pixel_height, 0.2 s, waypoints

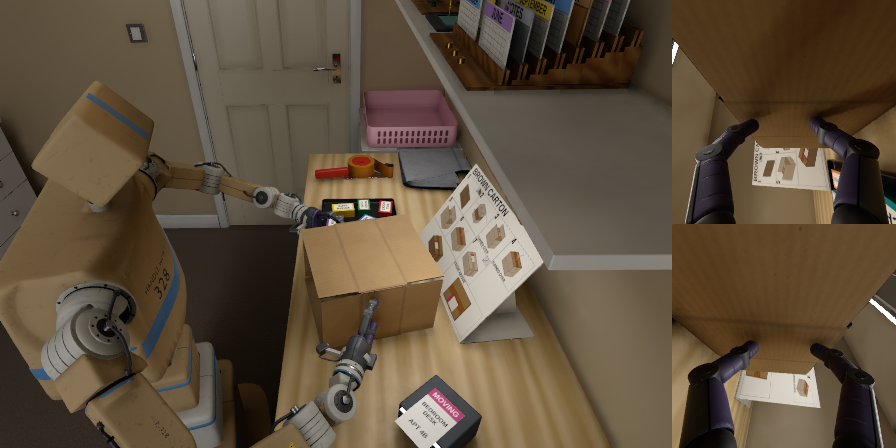R 72 753 659, 38 -1 92, 0 -100 -1, 61, tips 0 -38 146, 0 39 147. L 5 751 952, 75 1 -67, 0 100 1, 59, tips 0 38 146, 0 -38 147. Base. Camera 872, -1 60 80, 100 2 0

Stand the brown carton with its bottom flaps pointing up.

R372312120500500500499t500499500i500499500 L342236122500500500501t500501500i500500500
